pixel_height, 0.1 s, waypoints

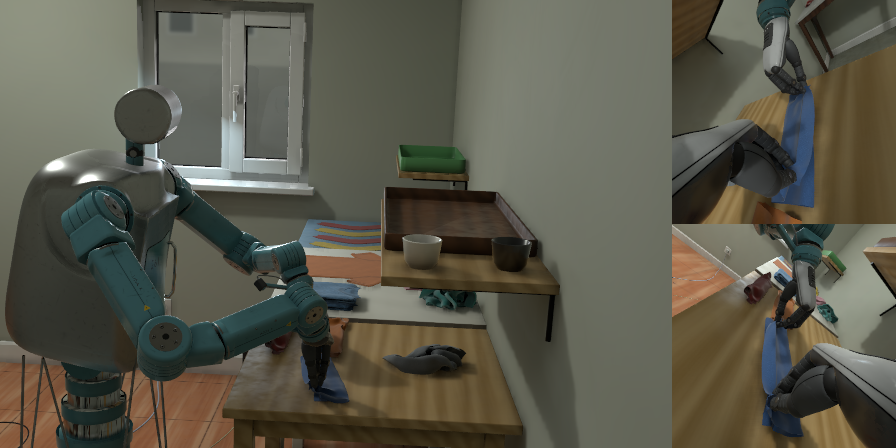R -18 672 1620, 0 100 1, 37 -1 93, 0, tips 14 39 125, 18 51 126, 6 49 126. L -32 675 1800, 0 100 0, -70 0 72, 0, tips 15 -42 123, 20 -55 125, 4 -52 123. Base. Camera 710, 1 21 98, 100 -4 0

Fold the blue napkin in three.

R315381031500500500500t504525490i501485494m499490494 L311351029500501500500t503484493i500513495m500503498 B500500500
